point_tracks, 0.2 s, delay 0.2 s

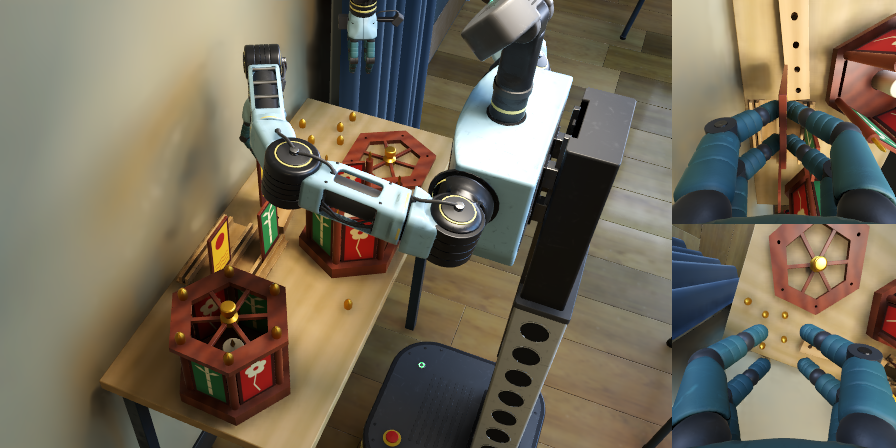R 56 -375 1783, -2 69 73, 5 73 -69, 28, tips 19 -22 131, 19 22 131, -19 21 131, -19 -22 131. L -149 -158 1623, -4 68 73, 93 30 -23, 0, tips 18 7 130, 19 -8 131, -19 -7 131, -19 7 130. Base. Camera 1285, 2 -68 -73
0: (361.5, 15.3, 1.696)
1: (358.3, 55.1, 1.800)
2: (359.7, 67.1, 1.767)
3: (0.019, -0.022, 0.131)
4: (0.019, 0.022, 0.131)
5: (-0.019, 0.021, 0.131)
6: (-0.019, -0.022, 0.131)
10: (262.7, 102.8, 1.535)
11: (268.5, 149.3, 1.621)
12: (259.9, 146.6, 1.625)
13: (0.018, 0.007, 0.130)
14: (0.019, -0.008, 0.131)
15: (-0.019, -0.007, 0.131)
16: (-0.019, 0.007, 0.130)
base: (0.000, 0.000, 0.000)

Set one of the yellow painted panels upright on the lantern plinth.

0: (361.6, 15.4, 1.695)
1: (358.3, 55.1, 1.799)
2: (359.7, 67.2, 1.766)
3: (0.019, -0.022, 0.132)
6: (-0.019, -0.021, 0.130)
10: (302.8, 121.7, 1.536)
11: (308.0, 167.3, 1.621)
12: (299.0, 164.7, 1.626)
13: (0.018, -0.023, 0.107)
14: (0.019, 0.036, 0.088)
15: (-0.019, 0.036, 0.088)
16: (-0.019, -0.035, 0.090)
